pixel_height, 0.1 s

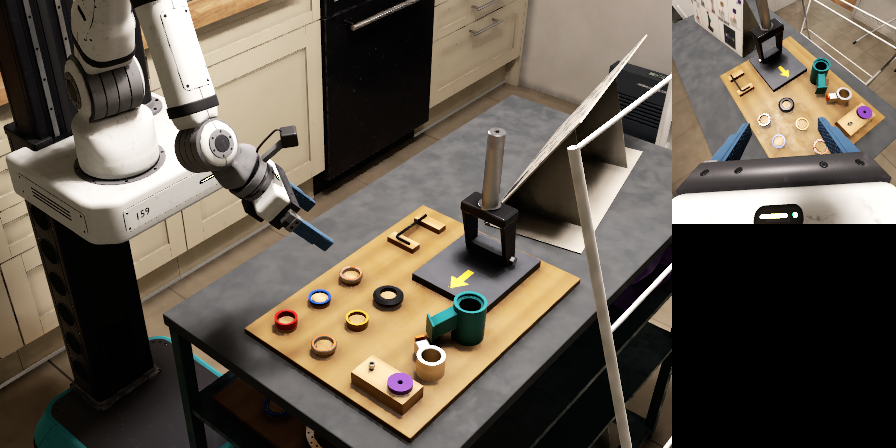R -47 767 1081, 65 73 20, 27 2 -96, 96. Base. Camera 969, -1 58 81, 100 2 0

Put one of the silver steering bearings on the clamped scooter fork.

R322231166499499500463 B500500500
